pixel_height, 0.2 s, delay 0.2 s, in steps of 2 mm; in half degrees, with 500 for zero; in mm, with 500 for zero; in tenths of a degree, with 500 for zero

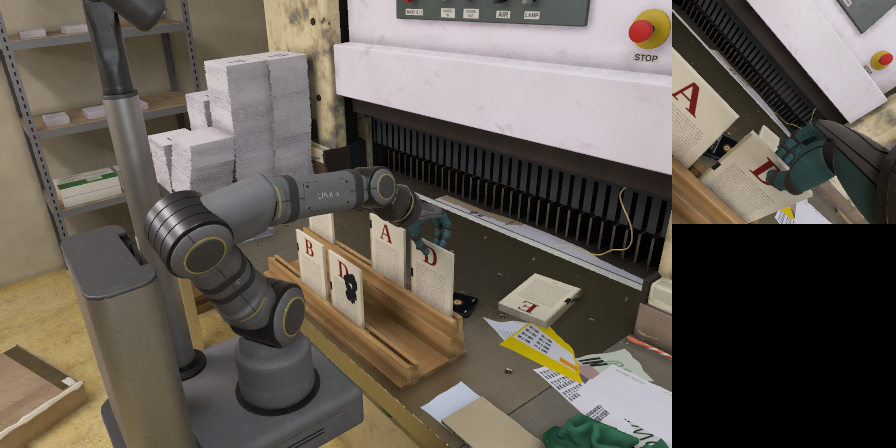R 148 474 898, 18 98 12, 81 -22 54, 18, tips 13 25 104, 17 56 105, 4 57 105. Base. Camera 1565, -3 42 91, 100 6 0

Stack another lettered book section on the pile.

R430247543500500500490t500507498i500495499m500496499 B500500500
